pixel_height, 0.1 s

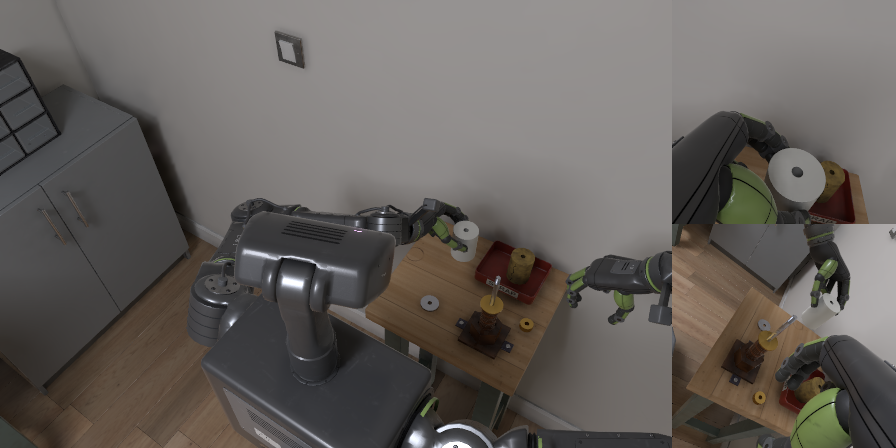R 407 879 561, 1 100 1, -77 0 63, 52, tips 15 13 124, 24 80 125, 6 81 125, -10 40 66, -22 39 60. L 212 934 793, 75 65 -13, -17 0 -99, 47, tips 15 -15 125, 24 -76 125, 6 -77 125, -10 -42 57, -22 -42 52. Base. Camera 1146, -5 74 67, 100 7 0

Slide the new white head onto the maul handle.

R594308268t500500500i500500500m500500500r500500500l500500500 L470229258500509500485t503477495i499512498m500511497r500500500l500500500 B500500500
